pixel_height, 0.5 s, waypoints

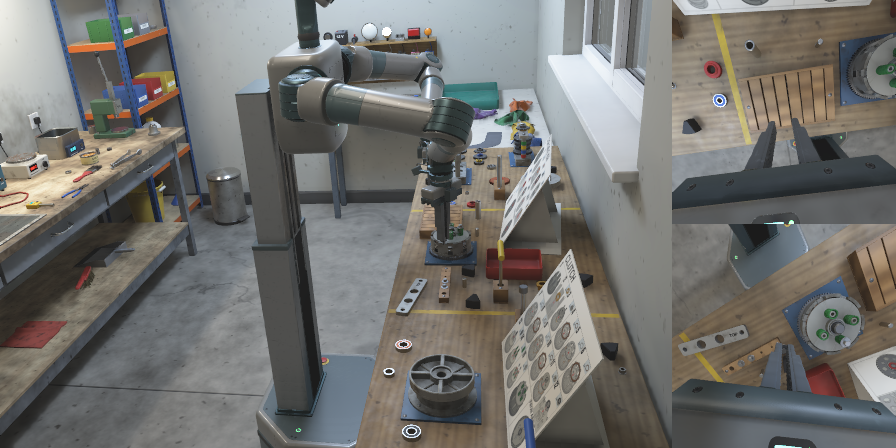R 243 837 1769, 0 100 -1, 76 0 66, 9. L 259 825 2119, 0 100 0, -20 0 -98, 29. Base. Camera 953, -4 40 92, 100 10 0

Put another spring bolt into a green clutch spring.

R441216152500384501491 L432189129501500501500 B500500500
